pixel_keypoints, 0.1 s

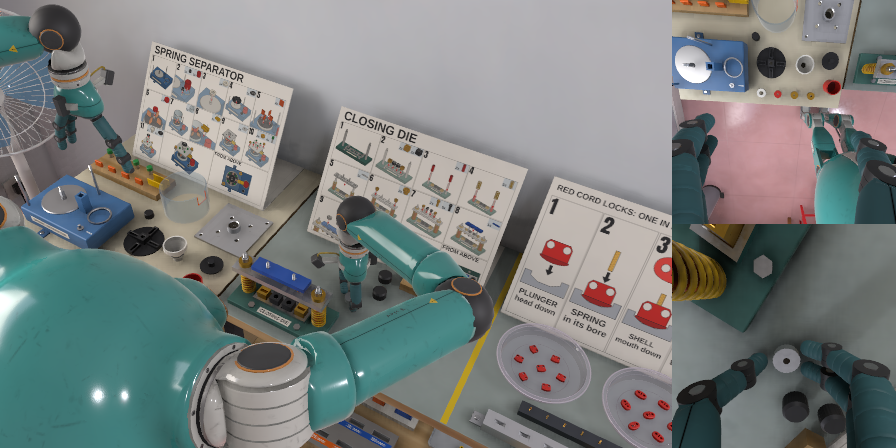R 32 152 1239, -2 71 70, -14 -69 71, 31, tips 0 -25 146, 12 24 146, -12 24 146. L -433 -130 1067, -2 71 70, 87 36 -33, 126, tips 0 75 145, 12 -74 147, -12 -74 147. Base. Camera 1794, 3 -71 -70

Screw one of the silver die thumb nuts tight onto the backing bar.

R517549500516619502512594498t500505500i500497501m500497501 L242306500 B500500500
